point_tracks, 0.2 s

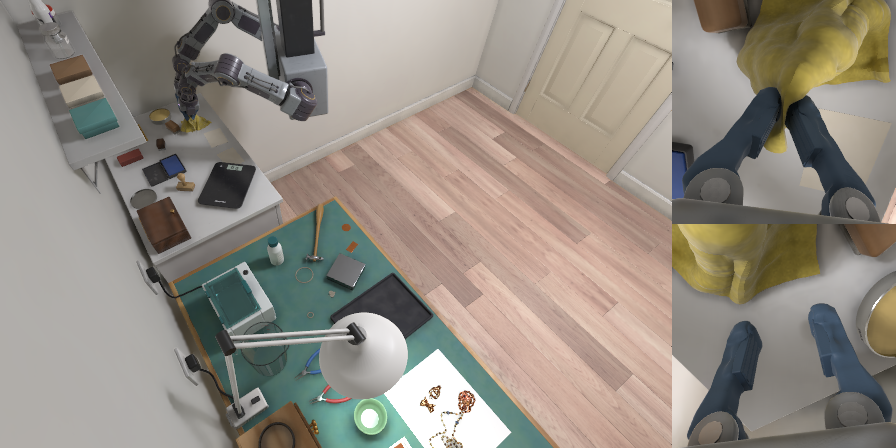R -652 -517 1693, -14 72 68, -89 21 -41, 32. L -610 -446 1620, -28 45 85, 89 -20 41, 2. Base. Camera 1182, -1 -59 -81
0: (181.8, 77.2, 1.611)
1: (191.5, 103.6, 1.703)
2: (178.9, 104.6, 1.682)
10: (187.5, 94.9, 1.518)
11: (191.3, 115.6, 1.624)
12: (185.8, 116.1, 1.615)
base: (0.000, 0.000, 0.000)

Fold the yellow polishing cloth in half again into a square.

0: (178.8, 79.5, 1.610)
1: (194.4, 103.7, 1.707)
2: (181.8, 106.9, 1.693)
10: (183.6, 95.4, 1.513)
11: (193.8, 114.7, 1.626)
12: (187.6, 116.3, 1.619)
